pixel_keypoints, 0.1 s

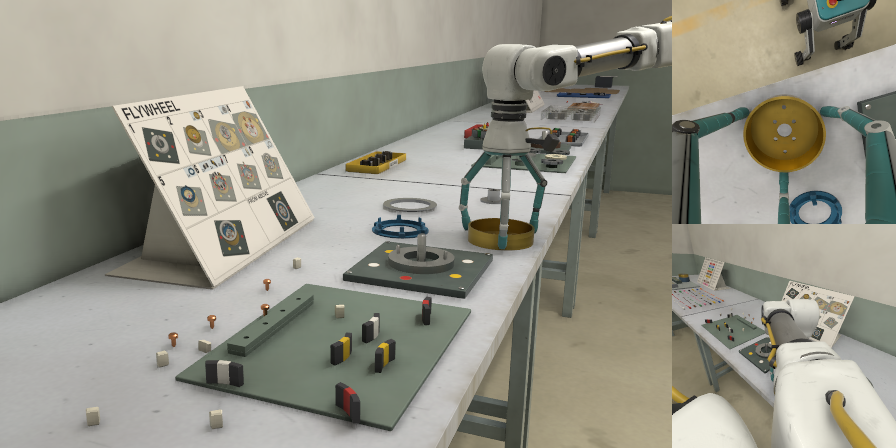R 300 13 1257, 0 96 27, -95 9 -31, 122, tips 0 -66 199, 59 34 199, -59 34 199. Base. Camera 356, 0 -96 -26

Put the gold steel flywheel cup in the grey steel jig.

R667413500694504499631515501t500506500i495497500m505497500
